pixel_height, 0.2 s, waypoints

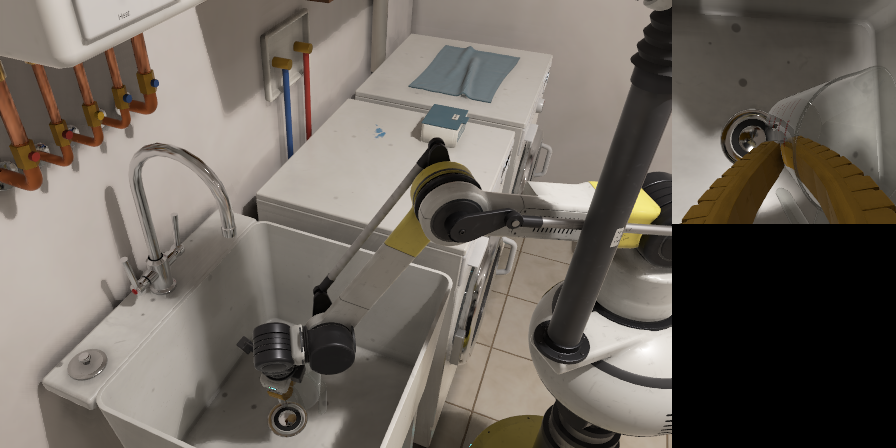R -109 1042 748, 2 93 36, 30 -35 89, 2. Camera 1142, 0 62 78, 100 0 0

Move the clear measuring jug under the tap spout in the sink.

R286380119500500500498
